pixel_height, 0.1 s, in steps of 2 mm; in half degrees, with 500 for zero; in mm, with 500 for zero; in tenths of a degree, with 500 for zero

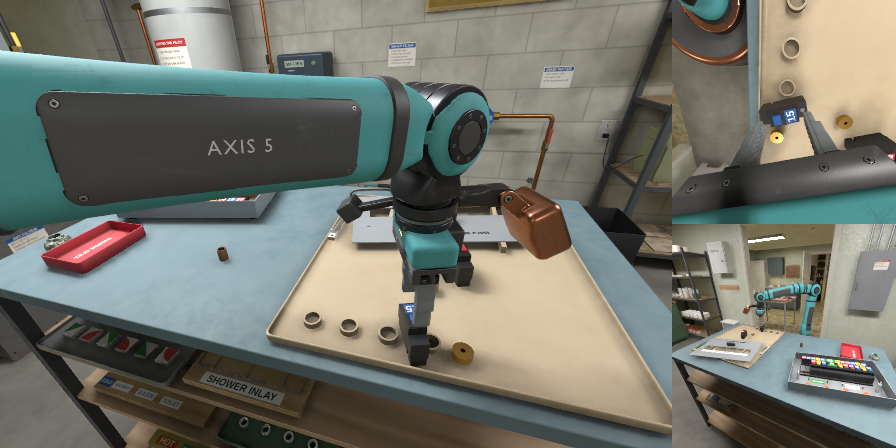R 89 295 309, 0 100 0, -2 0 100, 53. Base. Camera 1268, -3 49 87, 100 6 0

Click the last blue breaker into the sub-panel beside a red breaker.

R414312475 B500500500
